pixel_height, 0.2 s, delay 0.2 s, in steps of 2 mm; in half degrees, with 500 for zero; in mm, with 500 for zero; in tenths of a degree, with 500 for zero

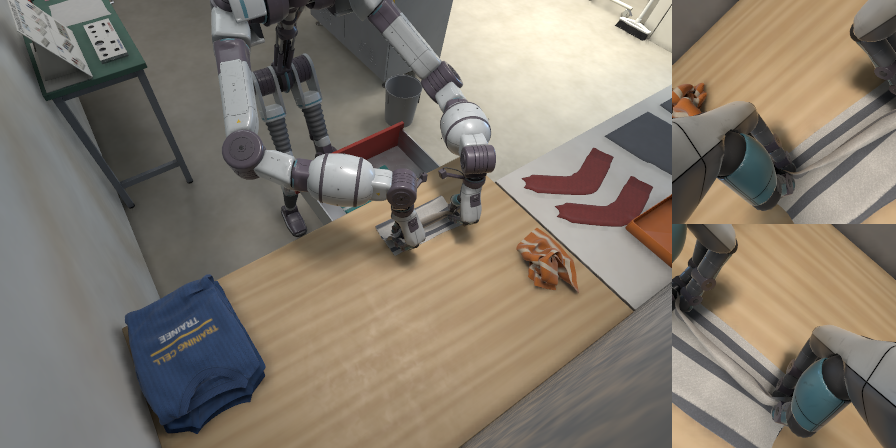R 202 1125 714, -24 91 35, 53 42 -74, 0, tips 20 36 153, 29 56 152, 5 57 152. L 387 1126 796, -15 91 39, -34 -42 84, 0, tips 21 -42 152, 30 -59 154, 6 -56 152. Base. Camera 1971, 0 83 56, 100 0 0

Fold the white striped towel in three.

R399236422t503526492i499487494m501495497 L452215422t502479493i499516492m500504498 B500500500
